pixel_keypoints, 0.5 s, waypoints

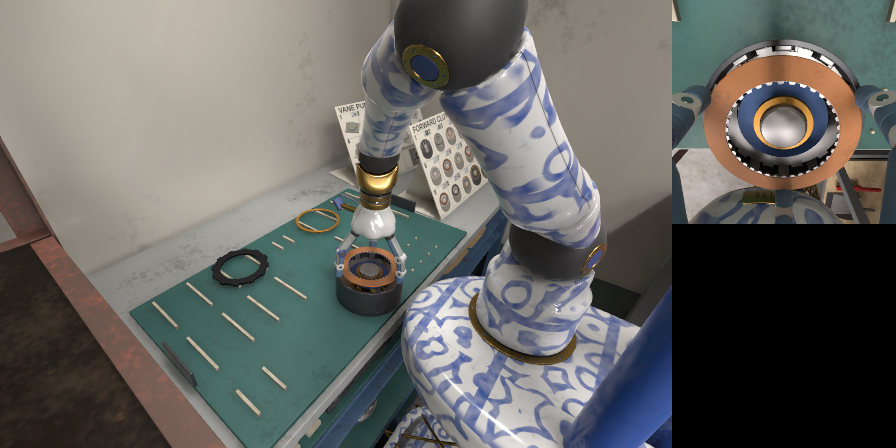R 74 84 724, 0 83 55, 94 -19 28, 126, tips 0 -72 147, 62 34 148, -60 35 147. Base. Camera 562, -1 -84 -54

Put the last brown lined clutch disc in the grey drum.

R536489505505570507560550501t500502501i497499501m503498501 B500500500
